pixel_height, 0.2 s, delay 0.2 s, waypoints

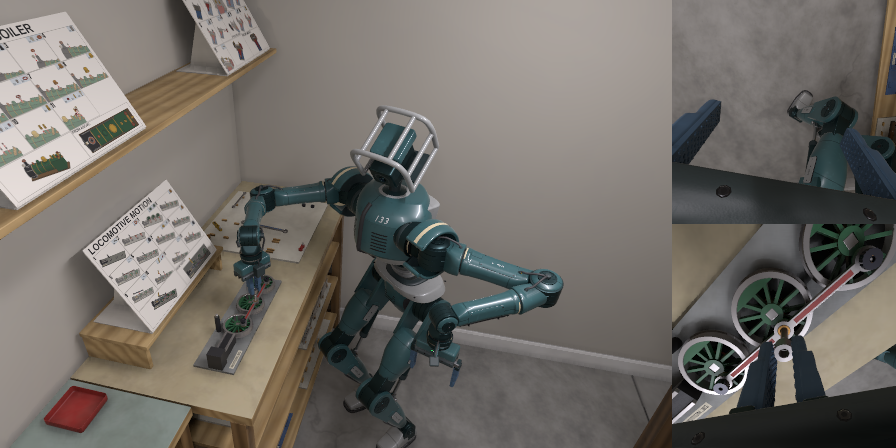R -240 1015 1189, 1 100 0, 68 -1 73, 16. L 300 1074 912, 0 100 0, -85 0 53, 110. Base. Camera 1107, 1 54 84, 100 -2 0

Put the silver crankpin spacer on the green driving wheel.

R254290082500501500491 L431371034 B500500500
